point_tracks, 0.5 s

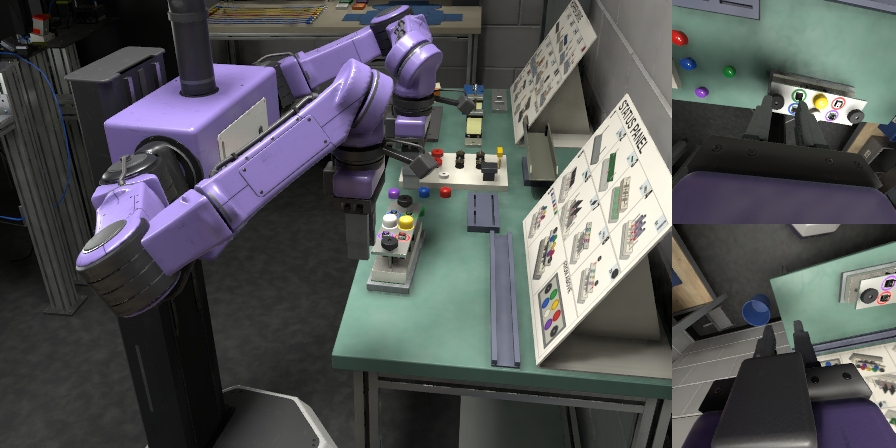R 36 26 951, 4 87 49, 25 -49 84, 28. L 136 -83 1225, 5 87 48, -22 48 -85, 34. Camera 672, -4 -87 -49
0: (358.7, 162.4, 0.892)
1: (357.0, 251.4, 0.931)
2: (364.7, 233.6, 0.971)
10: (412.3, 111.7, 1.167)
11: (409.8, 182.9, 1.202)
12: (413.7, 170.0, 1.248)

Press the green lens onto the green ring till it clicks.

0: (358.7, 162.3, 0.892)
1: (357.0, 251.2, 0.931)
2: (364.7, 233.4, 0.971)
10: (421.6, 125.8, 1.289)
11: (419.3, 190.6, 1.323)
12: (421.7, 177.2, 1.373)
